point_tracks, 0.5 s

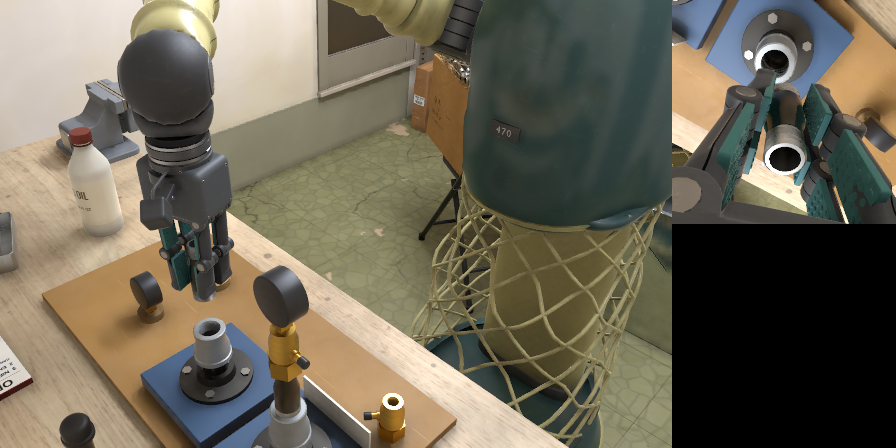R -155 53 693, 1 82 57, -89 -25 38, 24. Base. Camera 620, 0 -83 -56
0: (184.2, 179.0, 0.625)
1: (215.3, 274.6, 0.685)
2: (184.6, 263.9, 0.701)
base: (0.000, 0.000, 0.000)

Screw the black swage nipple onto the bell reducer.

0: (187.4, 201.5, 0.616)
1: (209.9, 292.7, 0.681)
2: (193.6, 289.7, 0.685)
